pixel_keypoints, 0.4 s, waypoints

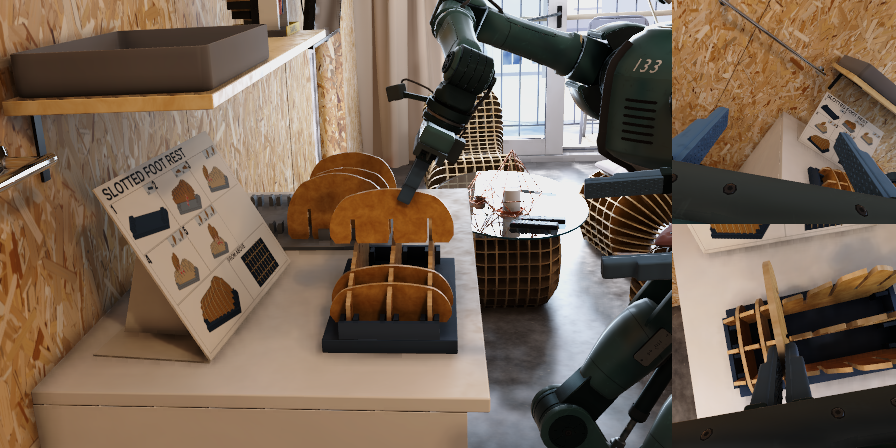R 109 -47 1251, -41 85 34, 13 -31 94, 5. L 258 1 775, -98 7 20, 11 -62 77, 110. Base. Camera 546, -5 -95 -30

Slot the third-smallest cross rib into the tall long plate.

R602395513568499514569493510 B500500500
